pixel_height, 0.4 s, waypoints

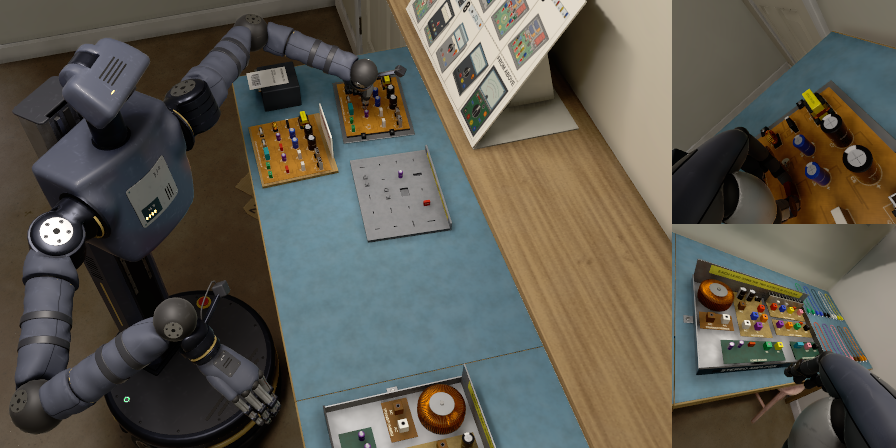R -232 1262 652, 0 100 0, 87 0 -50, 96, tips 15 -12 123, 21 106 124, 4 106 125, -13 107 122, -28 104 102. L 1 1455 1663, 0 100 2, 15 2 -99, 4, tips 15 -34 124, 15 -61 125, 6 -45 62, -10 -42 56, -22 -42 51. Base. Camera 1486, -4 77 64, 100 6 0

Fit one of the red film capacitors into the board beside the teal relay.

R247392224 L363102025500500500496t503477491i504521492m500500501r500499500l500500500 B500500500
